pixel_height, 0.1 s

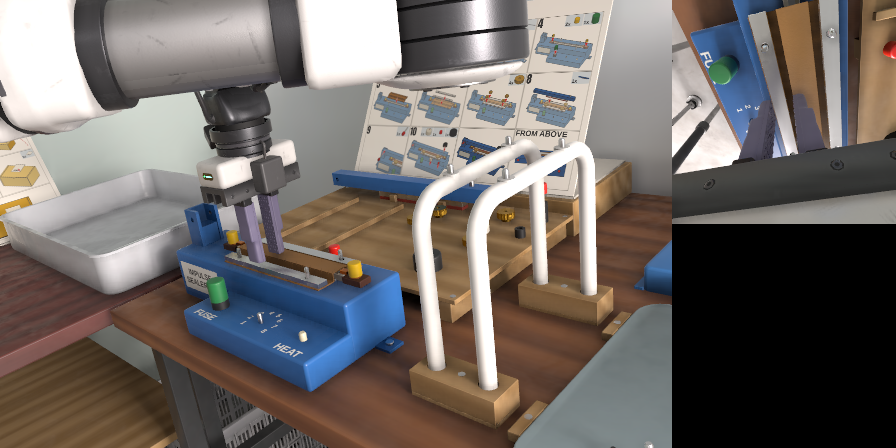R -127 263 697, 0 100 0, 69 0 72, 20. Base. Camera 328, -5 33 94, 99 15 0

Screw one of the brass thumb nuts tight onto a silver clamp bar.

R287230074500482500500 B500500500
